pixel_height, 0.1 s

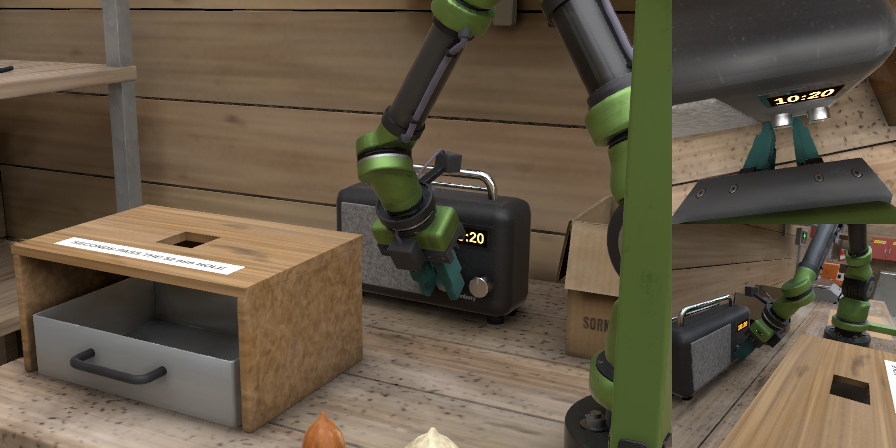R 126 376 1165, 35 82 46, 83 -4 -56, 27. Camera 431, 0 25 97, 100 2 0

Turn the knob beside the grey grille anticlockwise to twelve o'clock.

R440283055490499483474
